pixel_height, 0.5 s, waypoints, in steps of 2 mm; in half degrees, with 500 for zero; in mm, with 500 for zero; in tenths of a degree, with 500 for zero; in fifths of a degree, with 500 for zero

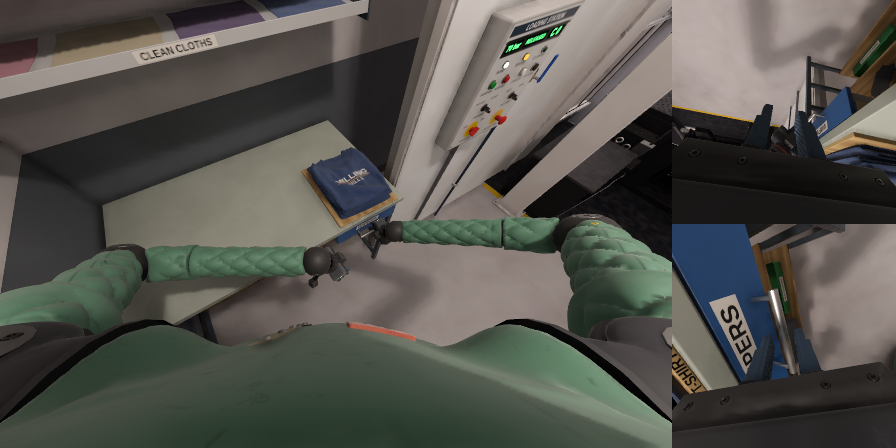R 177 942 537, -29 83 48, 44 56 -70, 27. L 29 807 310, 42 87 27, -53 0 85, 30. Base. Head 0 58. Camera 1665, 0 85 52, 100 0 0

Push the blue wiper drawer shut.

R377231380498500499523 L344266430500500500520 B500500500 E500499
